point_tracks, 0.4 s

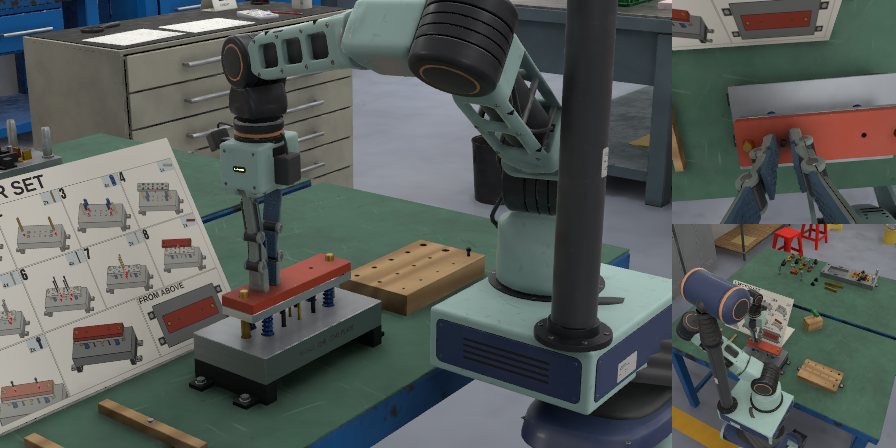R -93 63 1462, 2 95 32, 48 -29 83, 16. Base. Camera 1484, -1 -95 -32
0: (260.2, 183.5, 1.424)
1: (256.3, 276.0, 1.448)
2: (270.9, 267.2, 1.477)
base: (0.000, 0.000, 0.000)

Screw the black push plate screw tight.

0: (260.5, 183.4, 1.424)
1: (267.9, 274.9, 1.451)
2: (259.6, 268.2, 1.474)
